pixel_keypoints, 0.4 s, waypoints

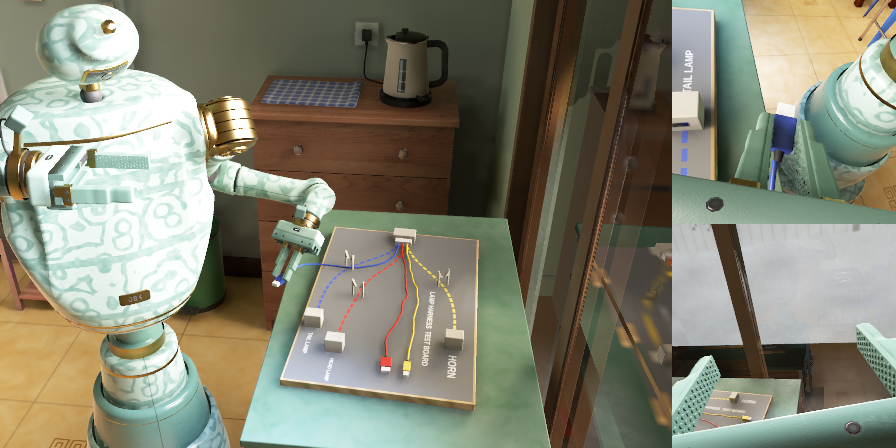R -274 -63 939, 100 2 9, 7 43 -90, 110. L -126 117 1619, -38 88 -30, -88 -25 39, 18. Base. Camera 1043, 0 -86 -52

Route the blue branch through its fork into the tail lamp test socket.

R206425500 L485519500473590495481591502 B500500500
